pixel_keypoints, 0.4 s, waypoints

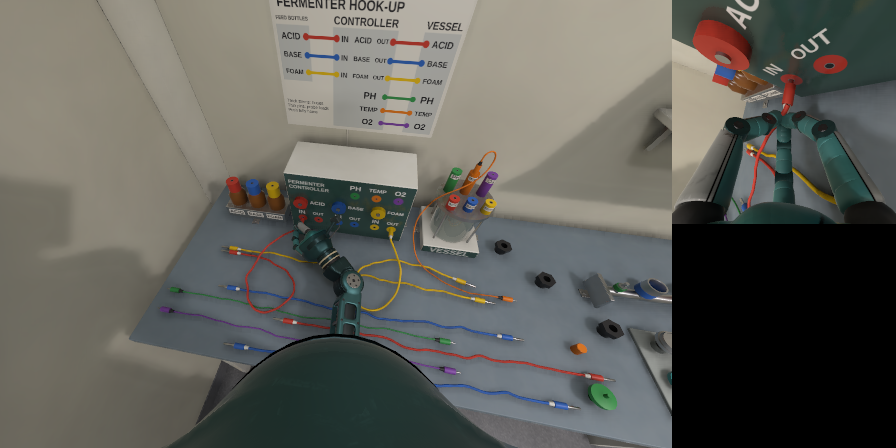R -117 23 792, -56 -34 75, 26 79 55, 0, tips 0 -10 153, 4 2 152, -7 4 152. Base. Camera 695, 0 -62 -79

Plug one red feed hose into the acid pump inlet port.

R484525511462491498468511522t500528481i469483472m531482472 B500500499
